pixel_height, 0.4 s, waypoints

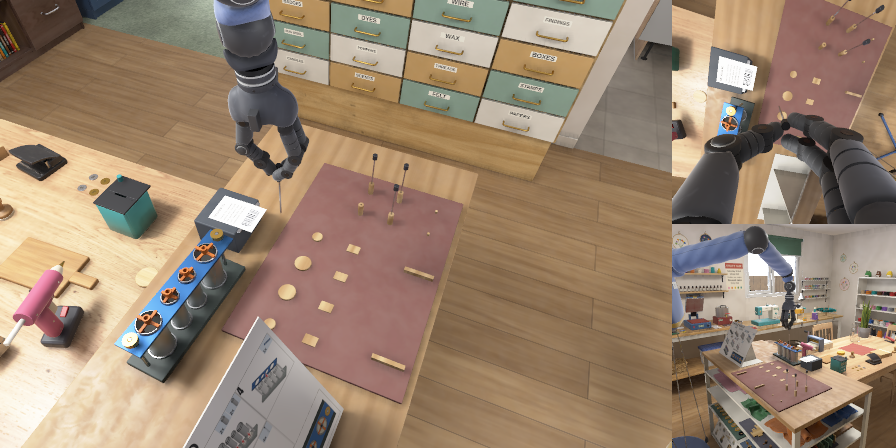R -97 581 609, 7 100 2, 98 -7 -19, 0, tips 0 -12 176, 15 14 179, -15 7 176. Base. Camera 909, 2 77 63, 100 -2 0

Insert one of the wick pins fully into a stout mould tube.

R203194353500480500501t500505498i500493498m500501500 B500500500
